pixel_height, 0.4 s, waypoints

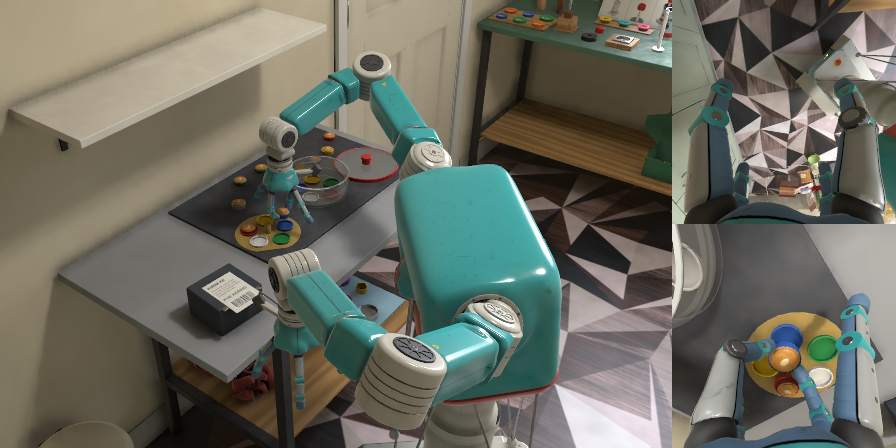R -138 1023 1519, 0 100 1, -55 1 -83, 31, tips 0 -22 123, 84 0 118, 0 23 124, -83 0 118. L -68 935 897, -1 100 0, -8 0 100, 126, tips 0 73 123, 73 0 123, 0 -73 123, -73 0 123. Base. Camera 1081, 0 57 82, 100 0 0

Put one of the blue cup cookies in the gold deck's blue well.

R283210057500498499486t500507497i504500497m500490496r503500502 L298369146500500499500 B499500499
